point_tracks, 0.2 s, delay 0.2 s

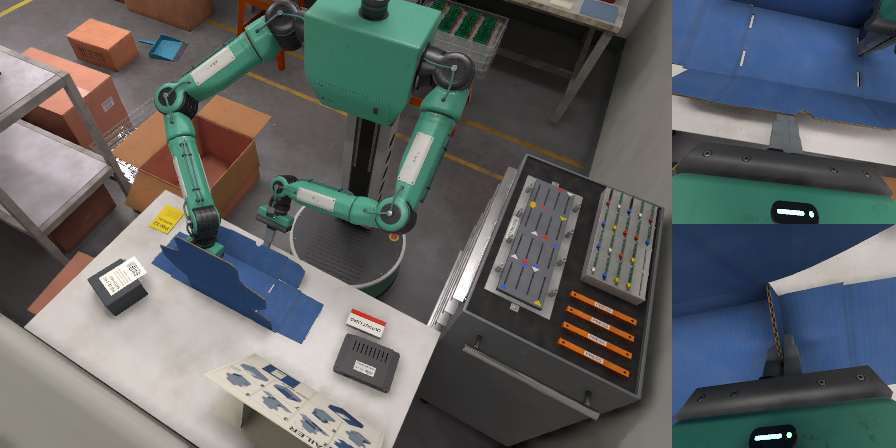R -419 145 1362, -20 75 63, -88 -42 22, 3. L -227 69 1398, -33 90 29, -89 -40 23, 0. Base. Camera 1249, 5 -56 -82
0: (203.6, 241.0, 1.287)
1: (206.3, 269.9, 1.359)
2: (200.6, 266.8, 1.364)
10: (276.3, 211.0, 1.363)
11: (263.1, 243.0, 1.401)
12: (268.2, 245.5, 1.396)
base: (0.000, 0.000, 0.000)

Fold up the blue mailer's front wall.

0: (204.6, 243.2, 1.297)
1: (207.6, 270.7, 1.374)
2: (202.5, 268.0, 1.378)
10: (266.5, 220.4, 1.323)
11: (253.0, 253.0, 1.360)
12: (258.3, 255.7, 1.356)
